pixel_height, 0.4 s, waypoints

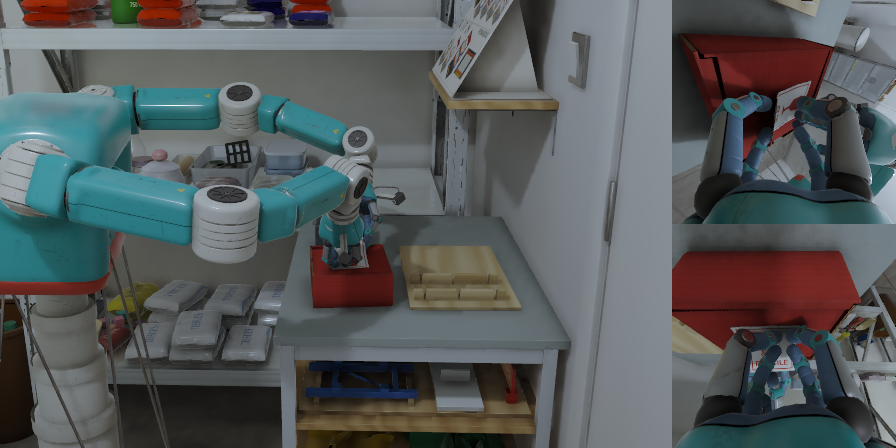R 8 528 1395, -2 87 50, -74 -35 57, 12, tips 0 -12 122, 13 0 123, 0 13 123, -14 0 123. L 37 513 1455, -6 74 -67, 82 -35 -46, 41, tips 0 27 123, 27 0 123, 0 -28 123, -26 0 123. Base. Camera 608, 0 31 95, 100 0 0

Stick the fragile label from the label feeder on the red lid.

R357254086500500500502t500498501i501500500m500500500r500500500 L354240095500500500501t500499500i500500500m500500500r500500500 B500500500
